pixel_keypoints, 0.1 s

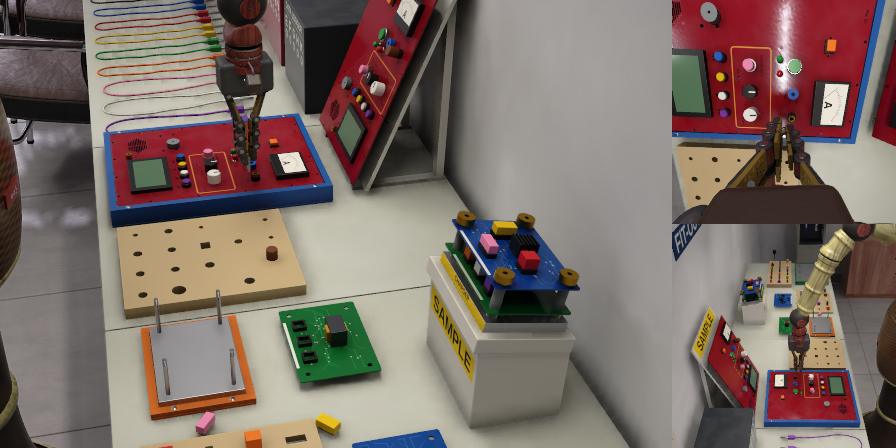R -159 -131 1731, -2 85 53, 95 -15 28, 4. Base. Camera 1744, 1 -84 -54

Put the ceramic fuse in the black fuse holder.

R415297509412389509422386508 B500500500
